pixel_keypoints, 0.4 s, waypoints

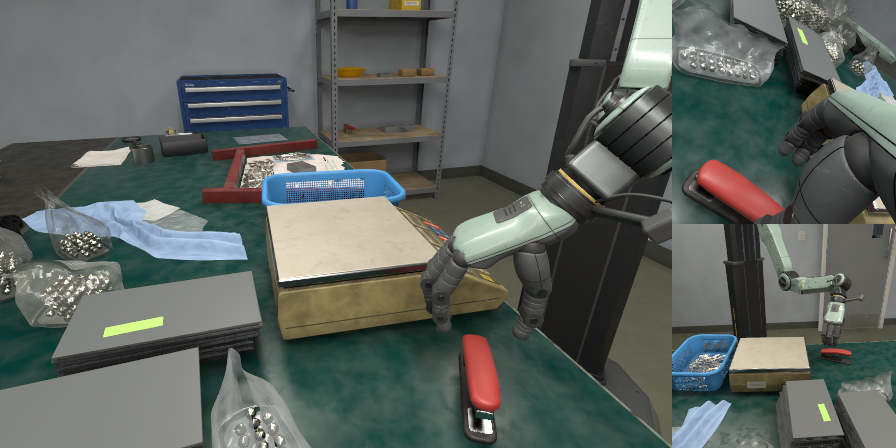R 178 118 493, 0 91 41, -98 -9 20, 71, tips 19 11 149, 27 101 150, 5 100 150, -16 101 145. Camera 423, -1 -91 -41

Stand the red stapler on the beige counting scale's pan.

R652569554671696552607683545t500506500i500493500m500492500r500492500
